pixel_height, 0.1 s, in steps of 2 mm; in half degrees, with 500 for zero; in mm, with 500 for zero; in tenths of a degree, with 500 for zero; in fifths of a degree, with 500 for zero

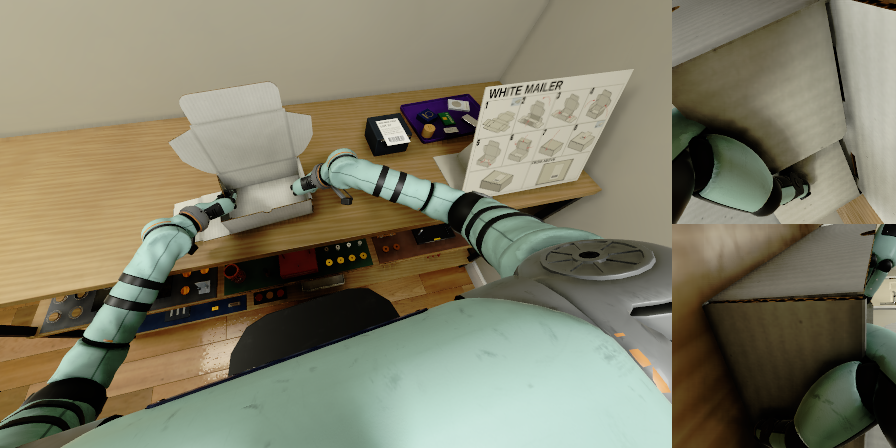R -90 551 412, -16 83 54, -95 1 -30, 5, tips 9 22 103, 17 39 103, 3 40 104. L -300 520 368, -28 42 86, -95 0 -31, 0, tips 13 -34 104, 18 -43 106, 6 -43 105. Base. Head -17 58. Camera 1417, 2 88 47, 100 -2 0

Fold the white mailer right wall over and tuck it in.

R303191426503500501495t504513497i500495497m500497499 L224193448501500501500t503479490i498510495m498504496 B500500500
